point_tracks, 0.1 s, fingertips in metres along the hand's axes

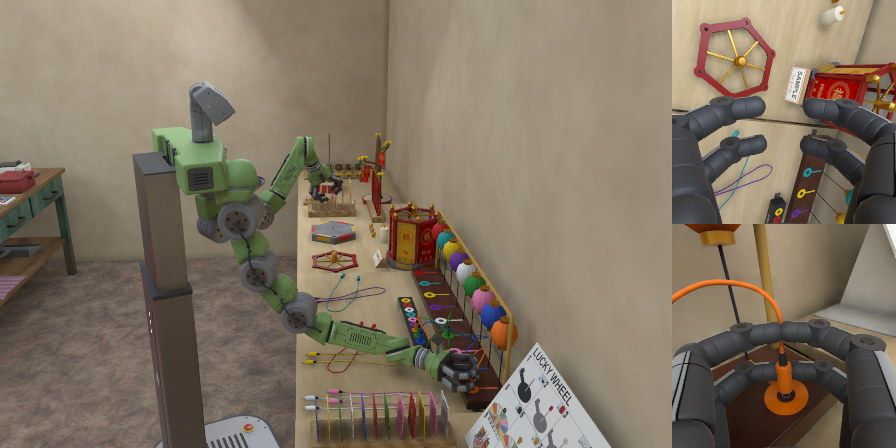R 382 414 1618, 80 18 -57, -60 33 -73, 0, tips 18 -7 130, 18 4 130, -18 10 129, -18 -11 128. L -22 -113 2399, 38 68 62, 84 -54 8, 28, tips 18 22 131, 18 -22 131, -18 -22 131, -18 22 131. Base. Camera 1019, 0 -94 -34
0: (437.1, 362.8, 1.687)
1: (478.7, 375.0, 1.626)
2: (475.6, 378.9, 1.611)
3 thumb: (0.018, -0.007, 0.130)
4 index: (0.018, 0.004, 0.130)
5 middle: (-0.018, 0.010, 0.129)
6 ring: (-0.018, -0.011, 0.128)
10: (317.4, 172.5, 2.325)
11: (334.6, 191.4, 2.401)
12: (324.5, 197.9, 2.397)
13 thumb: (0.018, 0.022, 0.131)
14 index: (0.018, -0.022, 0.131)
15 middle: (-0.018, -0.022, 0.131)
16 ring: (-0.018, 0.022, 0.131)
base: (0.000, 0.000, 0.000)

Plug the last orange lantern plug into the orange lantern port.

0: (435.8, 365.3, 1.691)
1: (477.3, 377.9, 1.631)
2: (474.1, 381.7, 1.616)
3 thumb: (0.018, 0.014, 0.111)
4 index: (0.018, -0.028, 0.098)
5 middle: (-0.018, -0.022, 0.102)
6 ring: (-0.018, 0.021, 0.102)
10: (317.5, 172.5, 2.324)
11: (334.7, 191.4, 2.401)
12: (324.5, 198.0, 2.397)
